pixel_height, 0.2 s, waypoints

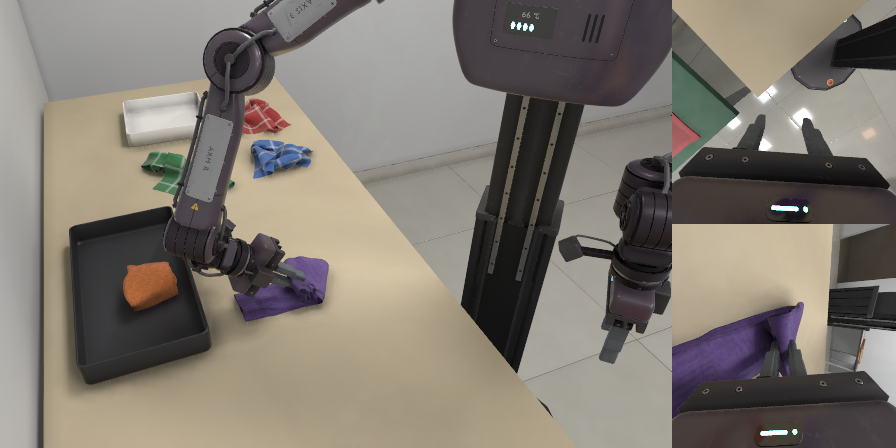R -79 764 846, 73 63 28, 58 -78 23, 11. L 390 622 565, 1 100 0, 39 0 92, 52. Base. Camera 803, 0 60 80, 100 0 0

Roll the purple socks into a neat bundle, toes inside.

R294280039500499500498 L609337181 B500500500
